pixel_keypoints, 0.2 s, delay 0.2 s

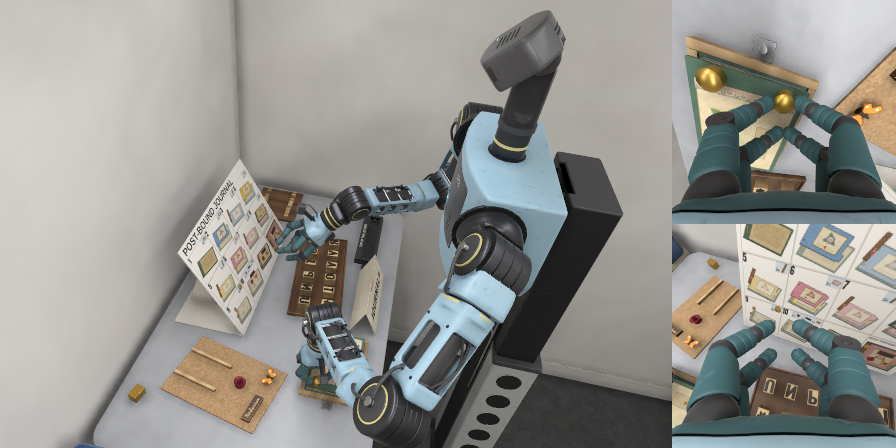R -131 65 1283, -81 52 28, -17 -65 74, 16, tips 19 -16 131, 19 16 131, -19 16 131, -19 -16 131. L -48 356 1183, -10 71 70, -99 1 -16, 17, tips 19 16 131, 19 -16 131, -19 -7 127, -19 6 128. Base. Camera 1083, 9 -76 -64

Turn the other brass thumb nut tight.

Rt500500500m500500501 L485679500480717504488724494t500492497i501512495m500501499r500499499 B500500500
